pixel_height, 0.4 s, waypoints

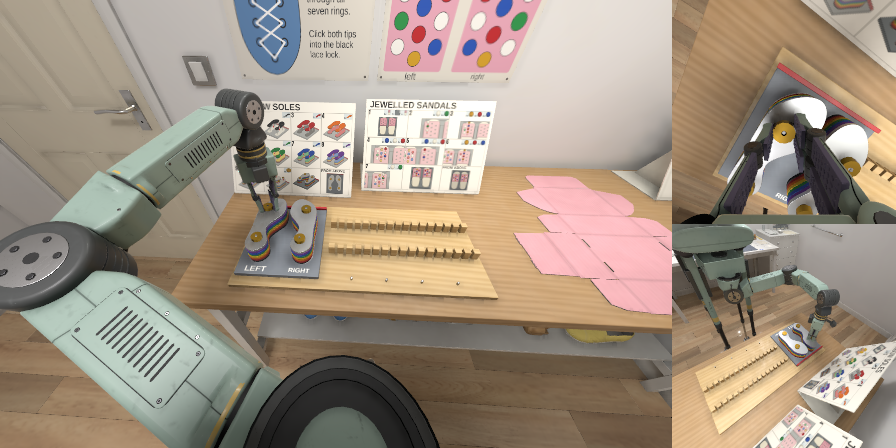R -191 401 481, 0 100 0, 88 0 48, 25. Base. Head 3 45. Camera 497, 0 71 71, 100 0 0

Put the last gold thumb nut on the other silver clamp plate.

R267203094500604500475 B500500500
